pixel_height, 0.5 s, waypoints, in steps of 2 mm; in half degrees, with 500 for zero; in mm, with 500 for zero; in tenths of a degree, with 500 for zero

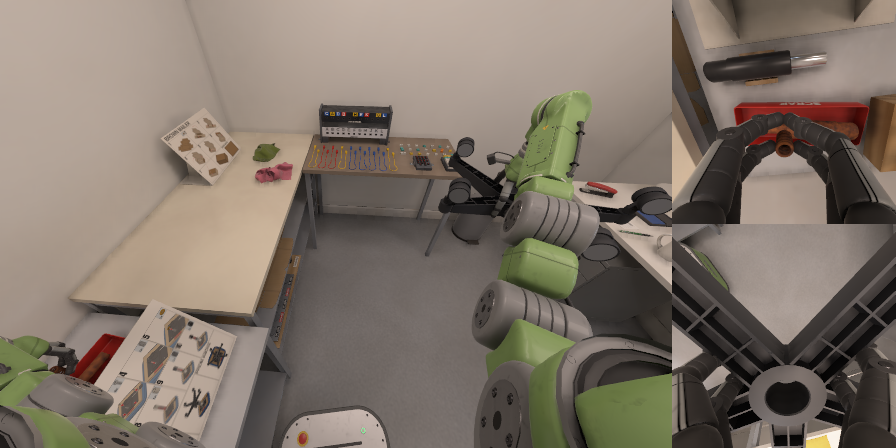R 491 434 517, 0 100 0, 43 0 90, 118, tips 17 -64 145, 18 70 144, -18 45 146, -18 -40 146. L -687 653 127, -1 100 0, -22 0 -98, 0, tips 18 6 146, 18 -7 146, -18 -16 146, -18 18 146. Base. Camera 1538, 0 71 70, 100 0 0

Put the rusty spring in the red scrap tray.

R500200555499500498485t502562492i496422491m498428458r497568461 L104359392500501499500t500497499i500503498m500505499r500495499
